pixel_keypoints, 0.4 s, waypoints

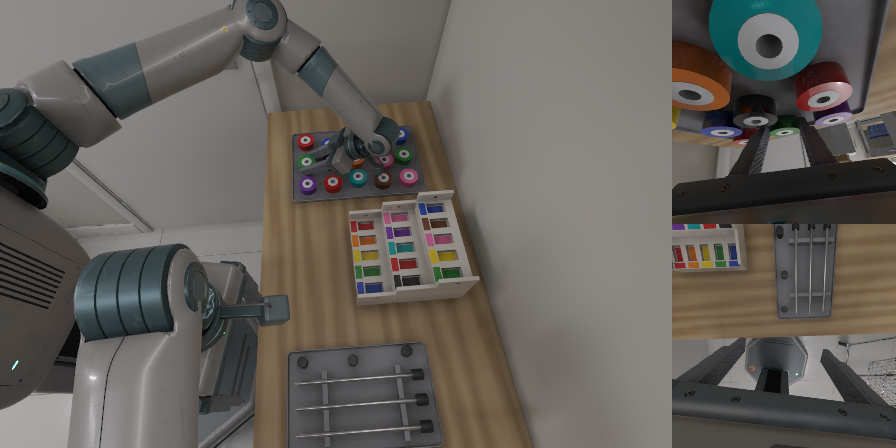R -134 177 473, 3 48 88, -11 87 -47, 128. L -77 -174 935, -71 10 70, -32 84 -44, 49. Base. Camera 1556, -3 -48 -88

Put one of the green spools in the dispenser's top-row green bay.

R378656501419606500394766501 L503380454469412463478389462
